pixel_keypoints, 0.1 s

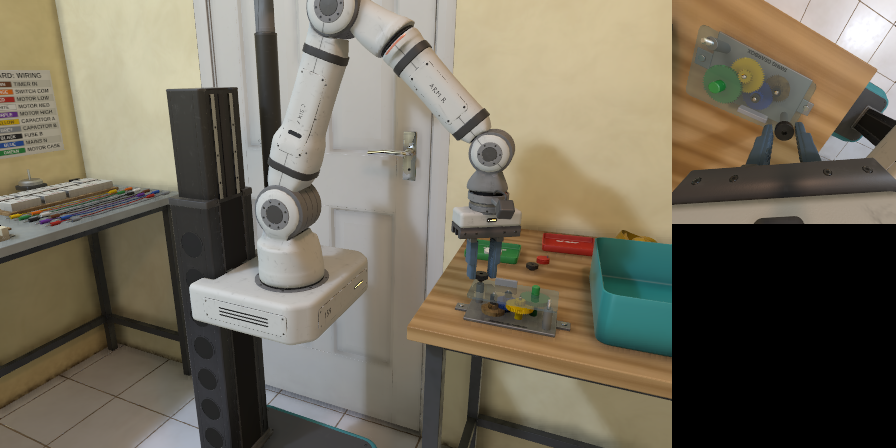R 271 88 877, 1 95 30, -100 4 -9, 28. Base. Camera 1236, -2 -96 -29

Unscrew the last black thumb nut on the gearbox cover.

R648475500657571487630566513 B500500500
